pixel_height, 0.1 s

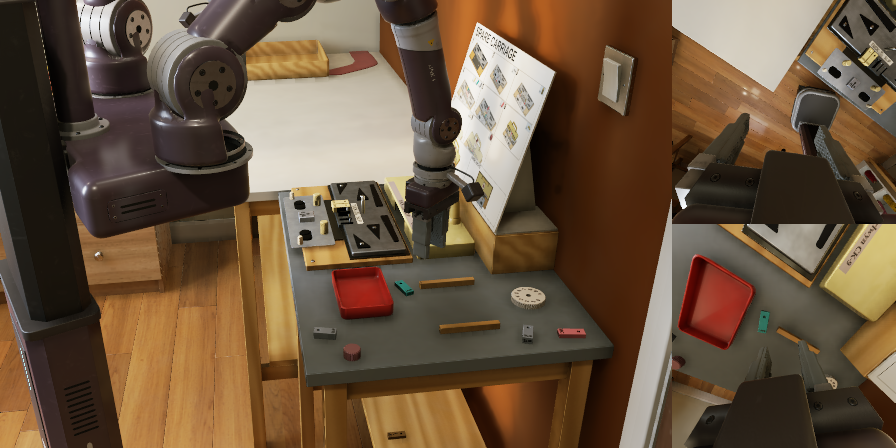R 156 600 1121, 0 100 1, 65 -1 76, 40. L -232 408 1528, 0 100 0, 52 0 -85, 94. Base. Camera 688, -1 45 90, 100 1 0

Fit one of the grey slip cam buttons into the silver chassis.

R460258087499484499500 L228076279 B500500500
